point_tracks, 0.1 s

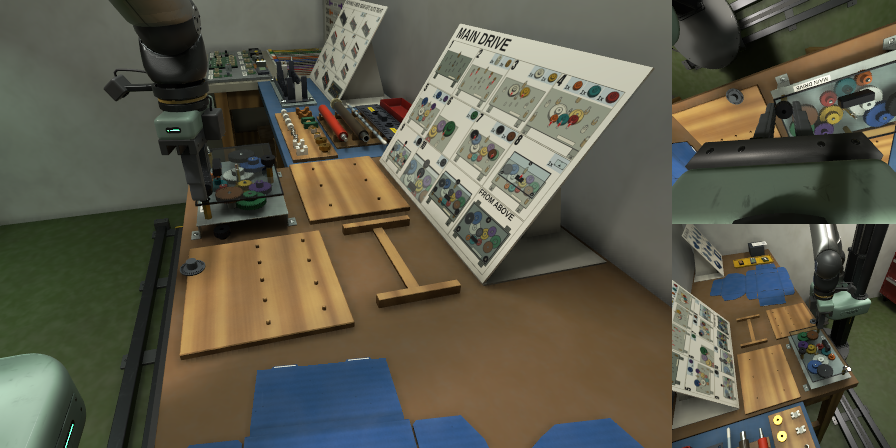R -199 -55 621, 2 85 53, 0 -53 85, 24. Base. Camera 362, -2 -85 -53
0: (184.0, 105.2, 0.558)
1: (196.7, 192.7, 0.602)
2: (204.8, 179.2, 0.640)
base: (0.000, 0.000, 0.000)

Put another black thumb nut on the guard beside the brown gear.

0: (183.9, 106.0, 0.558)
1: (191.2, 192.1, 0.606)
2: (210.3, 180.8, 0.637)
